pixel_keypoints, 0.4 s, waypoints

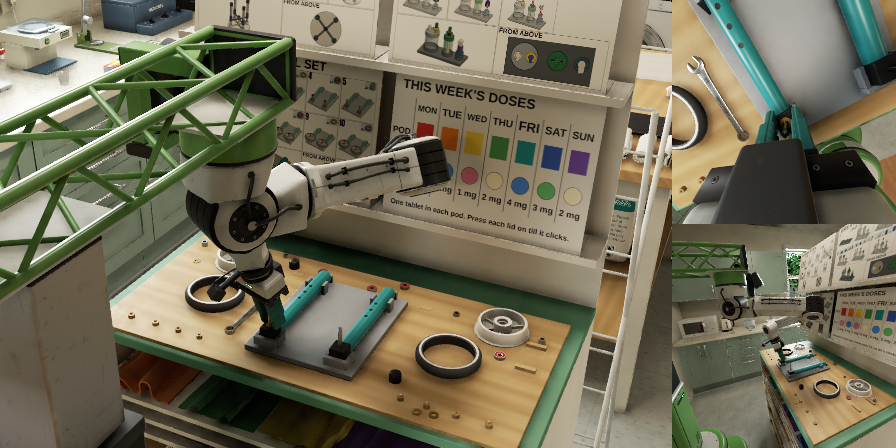R -123 181 1751, 19 75 63, 70 34 -62, 23. Base. Camera 1059, 1 -88 -47

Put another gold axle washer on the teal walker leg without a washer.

R421567498428626500444641497 B500500500
